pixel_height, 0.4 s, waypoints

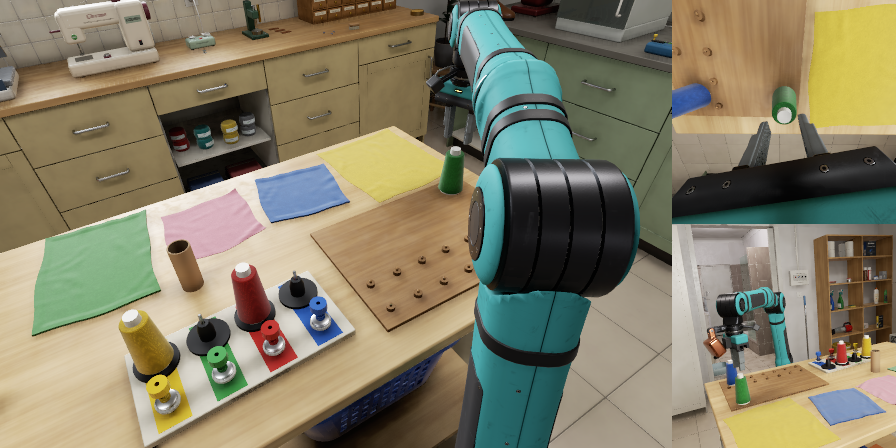R 249 425 825, 0 100 0, -69 0 73, 39. Camera 579, -3 63 78, 100 6 0

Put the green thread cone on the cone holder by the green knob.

R455147121500500500500
